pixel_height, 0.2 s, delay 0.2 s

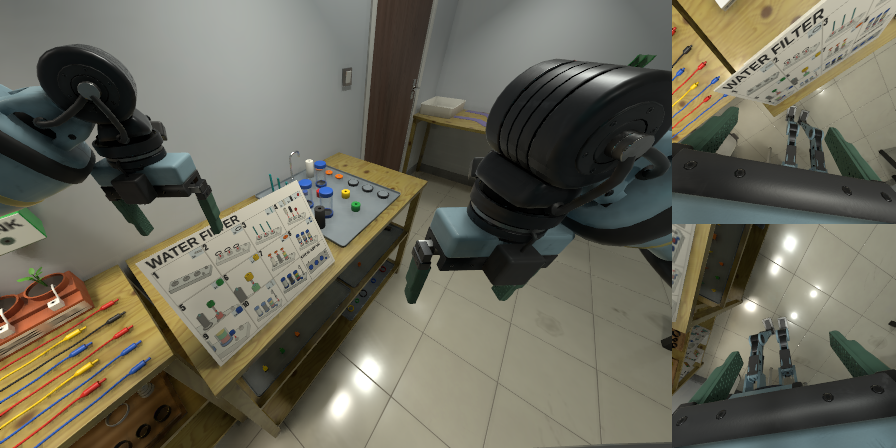R 158 256 166, 0 100 0, 100 0 4, 110. L -266 252 288, 0 100 0, 100 0 4, 110. Base. Head -2 41. Camera 604, 0 65 76, 100 0 0

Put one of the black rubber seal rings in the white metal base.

R456290348 L179225353 B517454499
